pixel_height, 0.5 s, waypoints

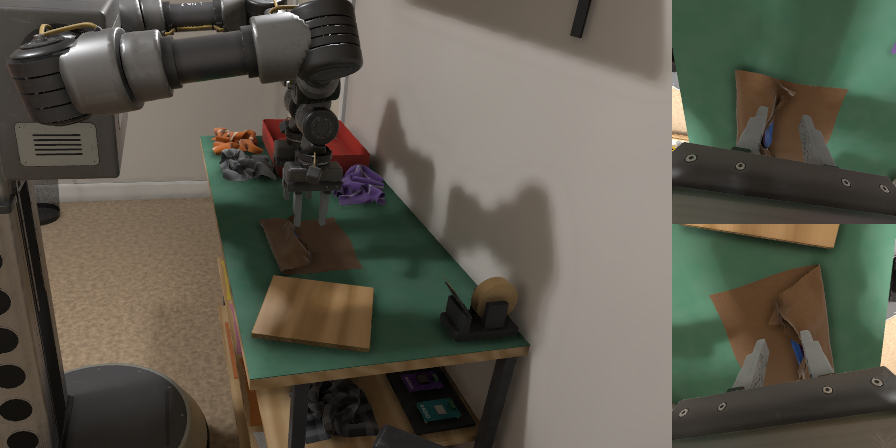R -11 522 1073, 0 100 0, -97 0 -25, 41. L -44 522 1204, 0 100 0, 97 0 24, 40. Base. Camera 608, 4 44 90, 100 -8 0

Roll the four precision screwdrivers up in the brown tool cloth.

R312225072500435499500 L298197072500565500497 B500500500
